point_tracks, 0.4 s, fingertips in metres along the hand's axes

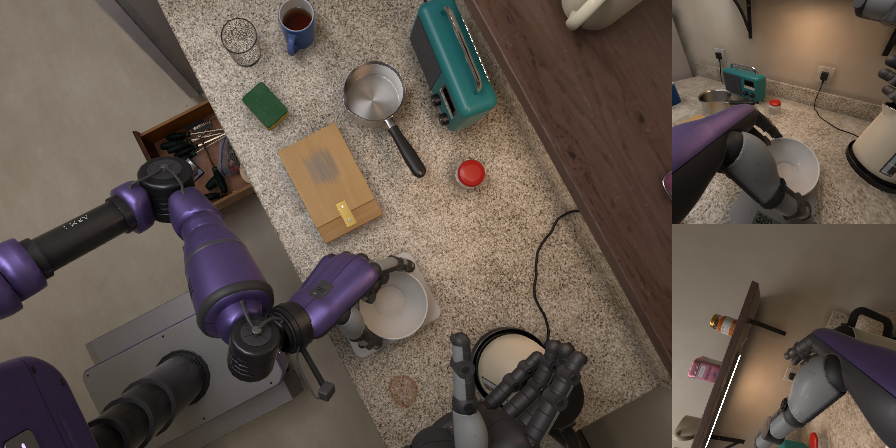R 283 204 718, 21 -97 -12, 96 18 22, 168, tips 26 -18 216, 37 182 218, 7 183 219, -22 184 213, -49 181 180. L 117 168 983, 59 30 75, -41 91 -4, 105, tips 26 8 217, 26 -168 219, 11 -79 110, -18 -74 99, -39 -73 90. Camera 1074, 0 -5 -100
0: (497.0, 424.1, 0.732)
1: (462.5, 346.3, 0.697)
2: (567.6, 360.7, 0.738)
3 thumb: (0.026, -0.018, 0.216)
4 index: (0.037, 0.182, 0.218)
5 middle: (0.007, 0.183, 0.219)
6 ring: (-0.022, 0.184, 0.213)
7 little: (-0.049, 0.181, 0.180)
10: (358.9, 291.1, 0.893)
11: (378.1, 328.8, 0.980)
12: (401.7, 274.9, 0.986)
13 thumb: (0.026, 0.008, 0.217)
14 index: (0.026, -0.168, 0.219)
15 middle: (0.011, -0.079, 0.110)
16 ring: (-0.018, -0.074, 0.099)
17 little: (-0.039, -0.073, 0.090)

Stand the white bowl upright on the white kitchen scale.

0: (496.8, 424.0, 0.732)
1: (462.4, 346.2, 0.697)
2: (567.5, 360.7, 0.738)
10: (350.1, 288.5, 0.854)
11: (369.6, 331.7, 0.940)
12: (397.2, 268.3, 0.947)
13 thumb: (0.026, 0.019, 0.216)
14 index: (0.026, -0.182, 0.218)
15 middle: (0.011, -0.077, 0.127)
16 ring: (-0.017, -0.070, 0.109)
17 little: (-0.037, -0.068, 0.101)
